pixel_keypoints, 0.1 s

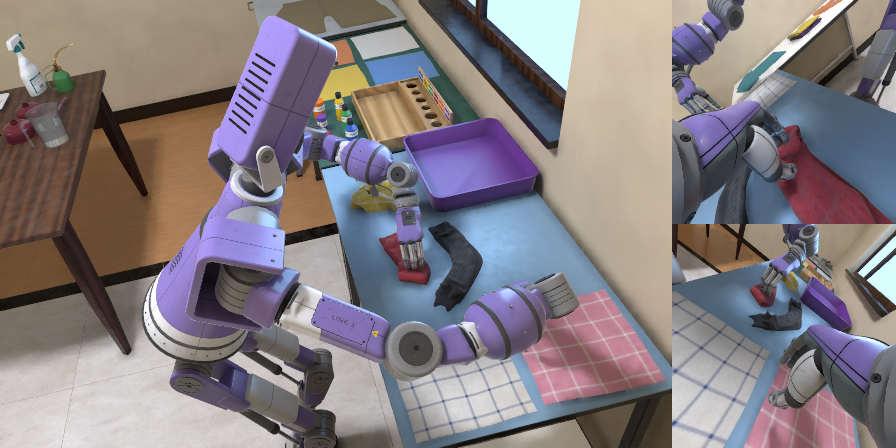R 389 213 1234, 13 74 66, -20 -63 75, 48, tips 15 15 124, 21 78 126, 4 79 125, -12 79 122. L 193 92 1500, 16 81 56, 0 -57 82, 37, tips 15 -21 124, 21 -73 125, 4 -73 125, -12 -73 122. Base. Camera 1876, -13 -74 -66

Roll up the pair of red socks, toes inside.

R680589500683663498668624502t500500500i500500500m500500500r500500500 L567491487570531493572556490t500504500i500497500m500497500r500497500 B500500500
